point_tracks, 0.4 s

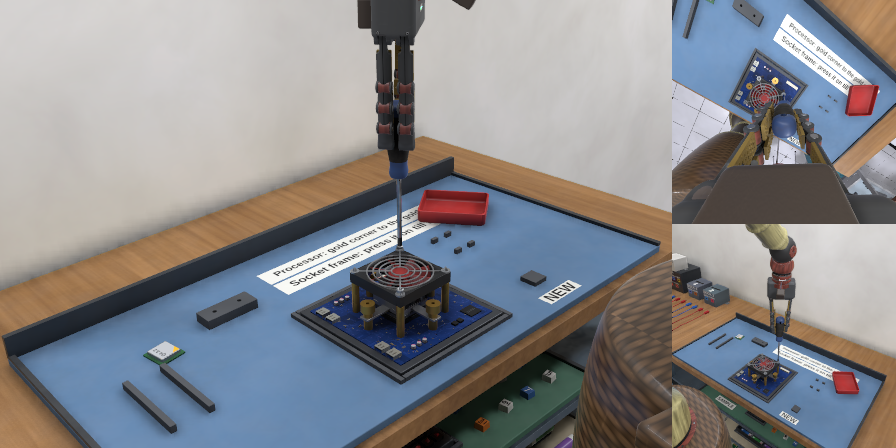R 79 -121 1024, 4 90 44, 22 -44 87, 31. Camera 596, -4 -90 -43
0: (397.8, 31.7, 0.972)
1: (394.8, 133.8, 1.002)
2: (401.0, 120.3, 1.047)

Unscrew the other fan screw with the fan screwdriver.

0: (396.1, 32.4, 0.971)
1: (407.6, 131.7, 1.009)
2: (386.0, 123.6, 1.039)
